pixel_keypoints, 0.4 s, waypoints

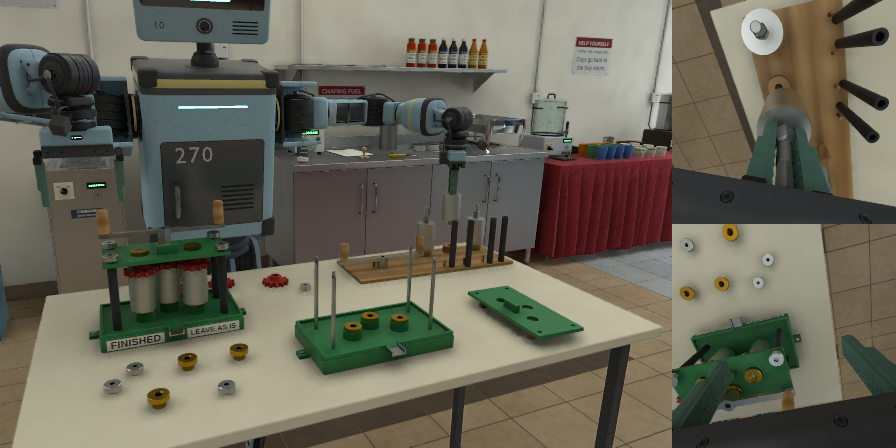R -447 -49 952, -1 96 27, -92 10 -38, 110. L 353 -106 1622, -1 96 27, -6 27 -96, 16. Base. Camera 540, 1 -96 -27

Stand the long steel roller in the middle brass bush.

R241356500 L610351434609416439608415431 B500500500
